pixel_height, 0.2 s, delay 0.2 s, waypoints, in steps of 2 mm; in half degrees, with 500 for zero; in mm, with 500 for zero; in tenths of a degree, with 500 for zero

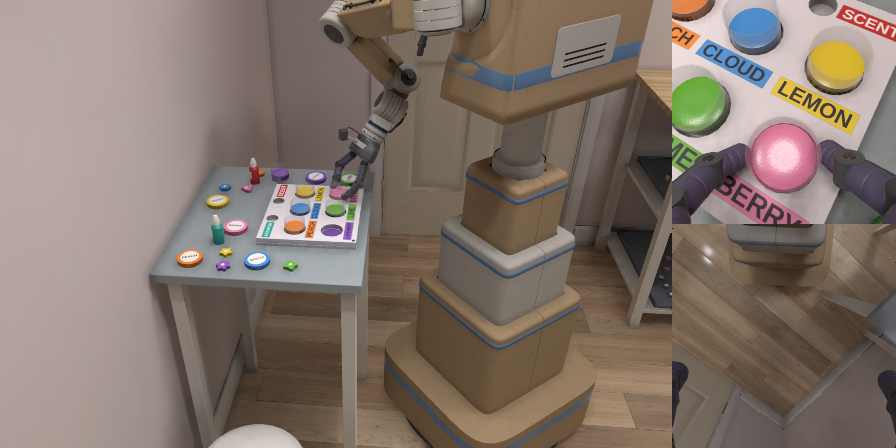R 267 463 1553, 0 100 0, -85 0 -53, 126, tips 0 -74 146, 0 74 147. L -3 742 1305, -53 81 -25, -43 0 90, 44, tips 0 30 146, 0 -30 147. Base. Camera 1559, -1 54 84, 100 2 0

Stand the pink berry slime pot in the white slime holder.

R442044548500500500500 L339187410500500500515t500508500i500493500 B500500500
